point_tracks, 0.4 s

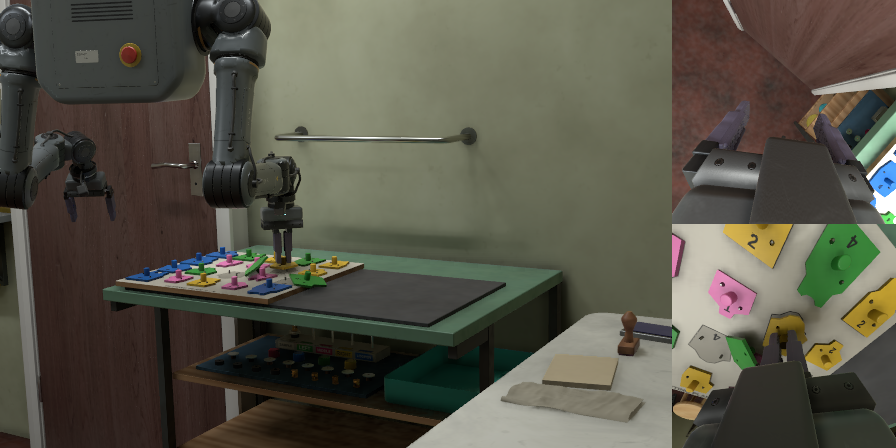R -126 81 2354, 3 99 16, 98 -6 20, 12. L -646 -23 2619, 4 83 56, 100 -3 -4, 94. Base. Camera 503, -3 -99 -16
0: (280.2, 207.0, 2.335)
1: (275.6, 257.1, 2.351)
2: (288.9, 256.2, 2.357)
10: (83.9, 175.9, 2.551)
11: (113.5, 213.8, 2.616)
12: (71.2, 214.9, 2.621)
base: (0.000, 0.000, 0.000)

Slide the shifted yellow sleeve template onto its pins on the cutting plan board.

0: (280.4, 211.3, 2.337)
1: (278.3, 261.2, 2.354)
2: (286.7, 260.6, 2.358)
